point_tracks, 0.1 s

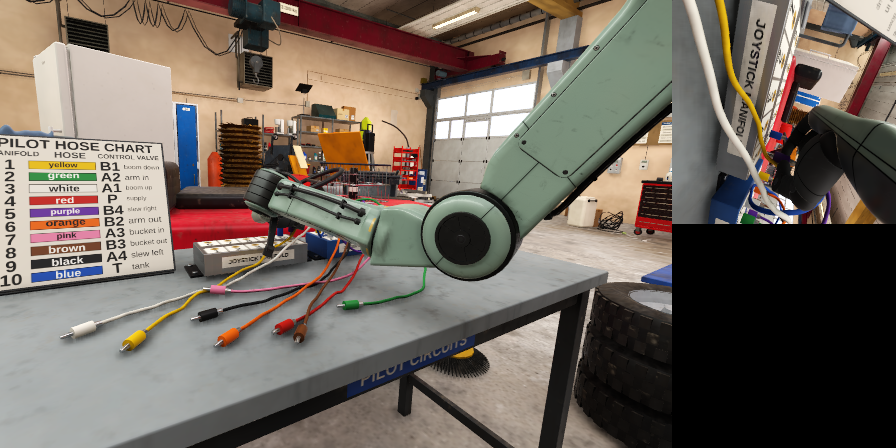R -107 0 841, 51 25 82, -81 -19 55, 0, tips 22 41 128, 24 68 131, 8 53 76, -14 51 68. Camera 1100, 4 -98 -18
0: (259.3, 209.2, 0.742)
1: (295.5, 223.7, 0.835)
2: (289.5, 222.2, 0.847)
3: (0.022, 0.041, 0.128)
4: (0.024, 0.068, 0.131)
5: (0.008, 0.053, 0.076)
6: (-0.014, 0.051, 0.068)

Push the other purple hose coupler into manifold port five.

0: (259.3, 210.1, 0.743)
1: (295.4, 224.5, 0.836)
2: (289.5, 223.0, 0.847)
3: (0.025, 0.063, 0.116)
4: (0.029, 0.047, 0.117)
6: (-0.013, 0.051, 0.068)
